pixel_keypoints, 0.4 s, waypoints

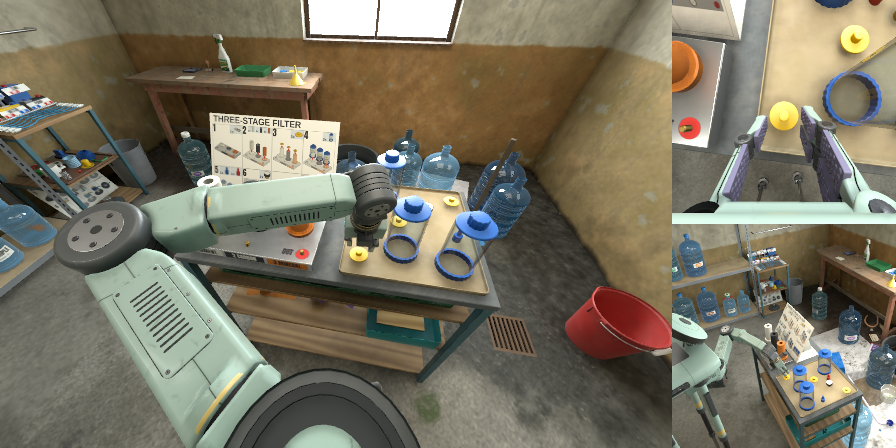R 63 45 621, 2 39 92, 100 4 -4, 42. Camera 556, 0 -71 -70

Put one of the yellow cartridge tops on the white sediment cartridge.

R526511571510534559534535559
